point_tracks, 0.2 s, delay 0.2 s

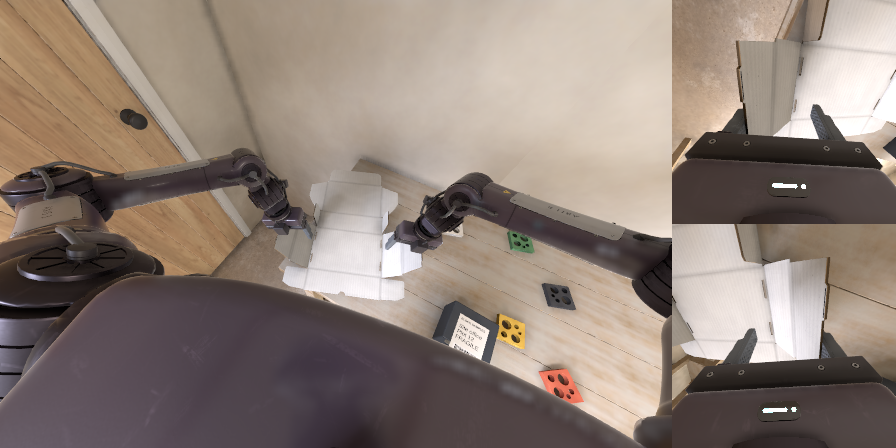R 204 76 688, -20 47 86, 97 22 11, 80. L -126 34 713, 21 52 83, 97 1 -25, 80. Base. Camera 1500, 0 -51 -86
0: (422.4, 230.4, 0.584)
1: (385.9, 244.1, 0.682)
2: (416.5, 251.0, 0.693)
10: (280.1, 212.5, 0.614)
11: (310.2, 234.0, 0.701)
12: (281.3, 233.3, 0.725)
base: (0.000, 0.000, 0.000)

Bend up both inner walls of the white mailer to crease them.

0: (433.0, 264.1, 0.547)
1: (401.4, 273.6, 0.653)
2: (423.0, 277.4, 0.655)
10: (263.0, 241.3, 0.579)
11: (289.3, 258.2, 0.677)
12: (269.5, 256.3, 0.689)
